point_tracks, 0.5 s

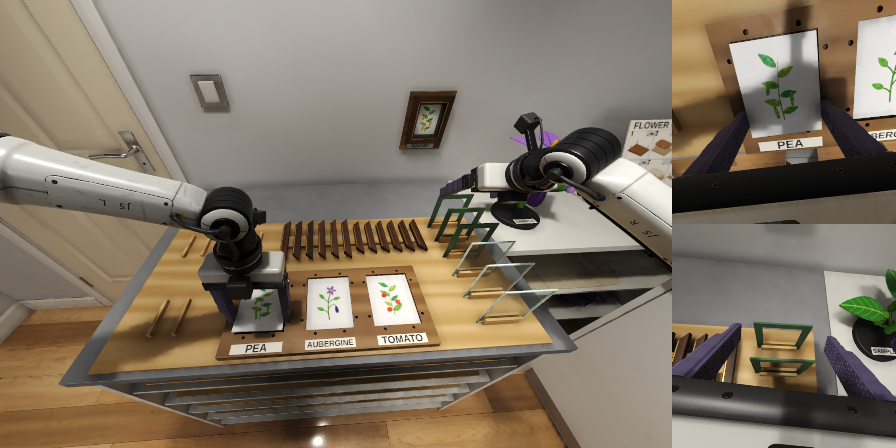R 338 -79 568, 2 5 100, 100 2 -2, 116. L -160 190 468, -4 79 62, 100 0 8, 99. Base. Head 3 43. Camera 501, 0 -73 -68
0: (502.9, 180.4, 0.448)
1: (441.3, 191.2, 0.569)
2: (495.7, 192.1, 0.566)
10: (247.1, 277.4, 0.394)
11: (287.3, 312.9, 0.473)
12: (229.0, 314.9, 0.464)
base: (0.000, 0.000, 0.000)
head: (0.044, 0.751)

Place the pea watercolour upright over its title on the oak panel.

0: (502.9, 180.4, 0.448)
1: (441.3, 191.2, 0.569)
2: (495.7, 192.0, 0.566)
10: (246.2, 276.6, 0.399)
11: (286.6, 311.8, 0.475)
12: (232.0, 315.0, 0.469)
